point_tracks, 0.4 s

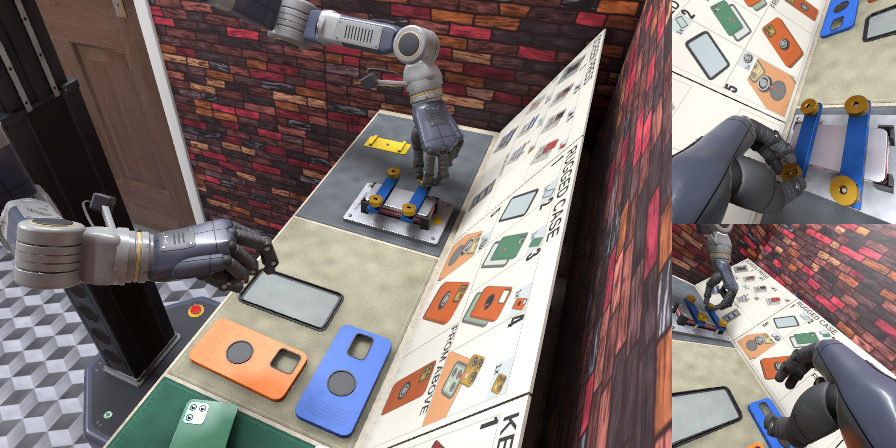R -115 66 680, 53 53 66, 80 -58 -18, 37, tips 15 20 125, 24 73 125, 6 73 125, -10 40 66, -21 39 59. L 172 -89 959, 4 76 65, -29 -62 73, 14, tips 24 -32 124, 26 -62 126, 4 -59 124, -10 -41 57, -22 -41 51. Base. Camera 635, -3 -75 -66
0: (184.0, 225.3, 0.600)
1: (232.9, 284.2, 0.685)
2: (265.8, 260.3, 0.675)
3: (0.015, 0.020, 0.125)
4: (0.024, 0.073, 0.125)
5: (0.006, 0.073, 0.125)
6: (-0.010, 0.040, 0.066)
7: (-0.021, 0.039, 0.059)
10: (431.1, 119.4, 0.881)
11: (422.0, 170.9, 0.972)
12: (429.5, 180.7, 0.947)
13: (0.024, -0.032, 0.124)
14: (0.026, -0.062, 0.126)
15: (0.004, -0.059, 0.124)
16: (-0.010, -0.041, 0.057)
17: (-0.022, -0.041, 0.051)
base: (0.000, 0.000, 0.000)

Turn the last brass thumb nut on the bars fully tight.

0: (183.7, 225.5, 0.600)
1: (232.8, 284.2, 0.685)
2: (265.4, 260.5, 0.675)
6: (-0.010, 0.041, 0.066)
10: (430.2, 119.5, 0.880)
11: (420.0, 169.8, 0.974)
12: (429.1, 182.0, 0.944)
13: (0.024, -0.028, 0.124)
14: (0.024, -0.068, 0.126)
15: (0.005, -0.064, 0.125)
16: (-0.009, -0.041, 0.057)
17: (-0.022, -0.040, 0.052)
